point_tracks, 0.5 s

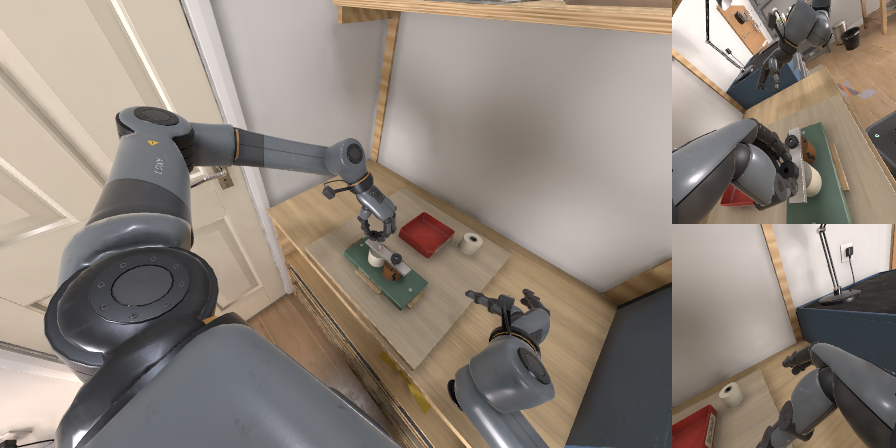R 361 161 494, 6 -20 98, 100 5 -5, 96, tips 17 -13 122, 29 106 123, 6 107 125, -13 40 67. L 105 25 615, -1 68 73, -88 -35 31, 20, tips 18 -29 123, 25 -67 125, 6 -62 124, -14 -43 56. Base. Camera 638, 0 -68 -73
0: (545.6, 332.9, 0.376)
1: (471.8, 294.2, 0.497)
2: (526.3, 297.7, 0.491)
3: (0.017, -0.013, 0.122)
4: (0.029, 0.106, 0.123)
5: (0.006, 0.107, 0.125)
6: (-0.013, 0.040, 0.067)
10: (379.9, 198.6, 0.528)
11: (366.4, 229.4, 0.621)
12: (379.9, 234.6, 0.609)
13: (0.018, -0.029, 0.123)
14: (0.025, -0.067, 0.125)
15: (0.006, -0.062, 0.124)
16: (-0.014, -0.043, 0.056)
base: (0.000, 0.000, 0.000)

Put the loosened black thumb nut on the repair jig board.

0: (545.6, 332.6, 0.377)
1: (471.8, 294.1, 0.497)
2: (526.3, 297.7, 0.491)
4: (0.029, 0.106, 0.124)
10: (353.5, 194.3, 0.538)
11: (349.3, 224.5, 0.634)
12: (352.0, 230.9, 0.617)
13: (0.020, -0.047, 0.117)
14: (0.024, -0.056, 0.122)
15: (0.006, -0.055, 0.121)
16: (-0.013, -0.043, 0.056)
